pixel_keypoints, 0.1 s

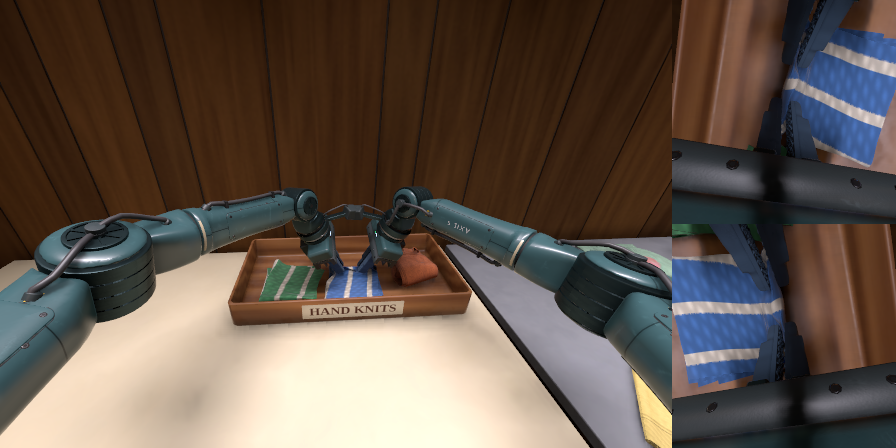R 66 101 655, -41 69 60, -5 -67 74, 4. L 6 100 651, 38 66 65, 6 68 -73, 7. Base. Camera 1211, 0 -88 -47

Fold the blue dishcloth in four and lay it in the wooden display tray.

R552511500527570492525552508 L480513500502570494501551506 B500500500
